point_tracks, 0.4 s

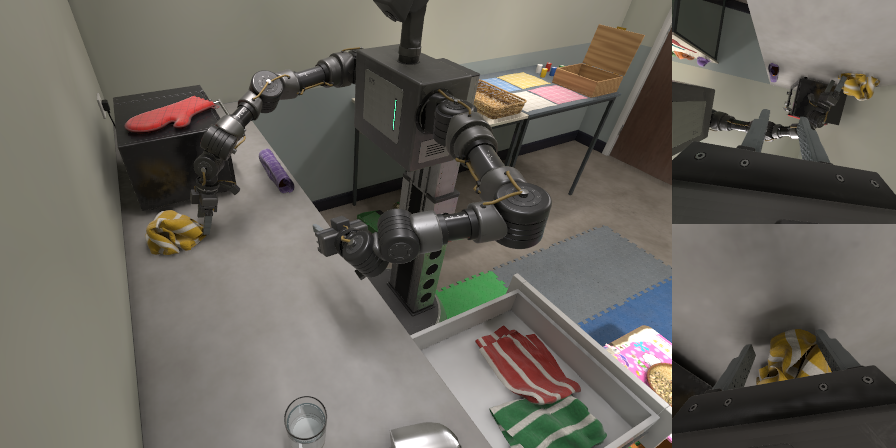R -426 -6 1279, -25 82 51, 43 57 -70, 85. L -25 5 976, -41 -27 87, -90 27 -34, 40. Camera 1739, 0 -78 -63
0: (205.9, 188.9, 1.217)
1: (199.7, 212.1, 1.316)
2: (206.0, 230.6, 1.242)
10: (346.2, 240.0, 0.872)
11: (313.9, 228.5, 0.966)
12: (335.9, 221.8, 0.986)

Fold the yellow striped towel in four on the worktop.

0: (204.6, 192.1, 1.221)
1: (198.5, 215.0, 1.320)
2: (204.6, 233.6, 1.246)
10: (346.1, 239.9, 0.872)
11: (313.8, 228.4, 0.967)
12: (335.8, 221.7, 0.987)
